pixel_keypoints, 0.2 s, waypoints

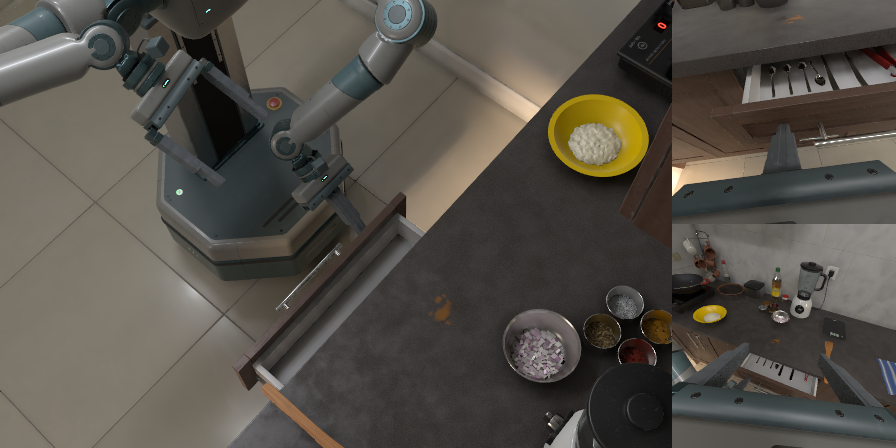R -158 -127 1392, 77 58 28, -46 80 -38, 128. L 57 15 1840, 60 73 33, -66 68 -31, 0. Camera 1688, -6 -46 -89

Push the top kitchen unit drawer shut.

R342314500425331500379435500 L516475490547544485555531486
